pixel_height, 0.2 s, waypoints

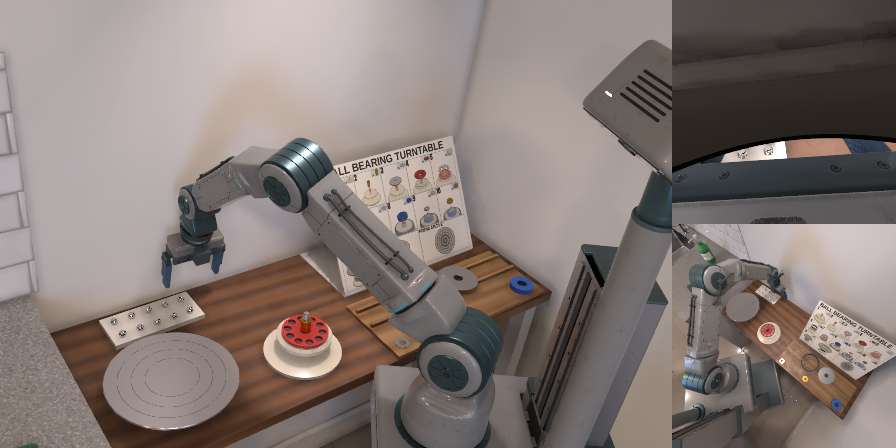R -217 992 1286, -11 98 18, 83 0 55, 104. Base. Camera 1060, 6 54 84, 99 -10 0

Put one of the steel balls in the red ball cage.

R191276059501500501500 B500500500
